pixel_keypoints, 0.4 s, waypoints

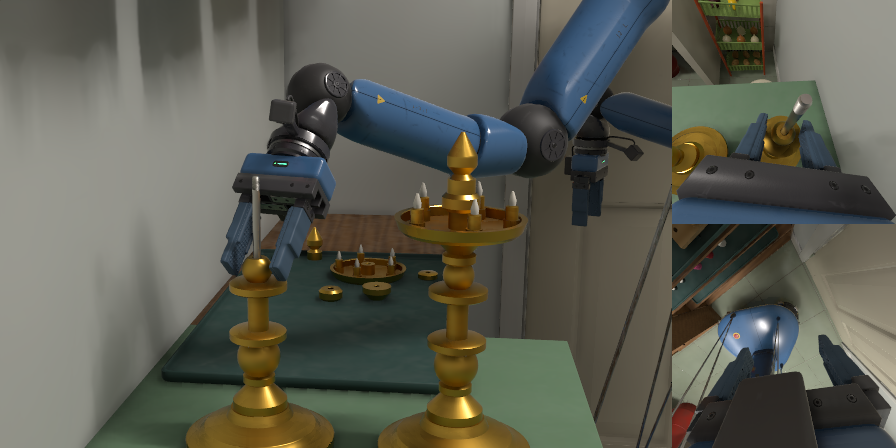R 495 -18 1834, 0 98 22, 49 -19 85, 94. L -82 39 960, -28 83 -48, -92 -9 39, 46. Base. Camera 1230, 0 -98 -22

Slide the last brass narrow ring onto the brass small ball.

R752395500 L463402515402533516456542517 B500500500
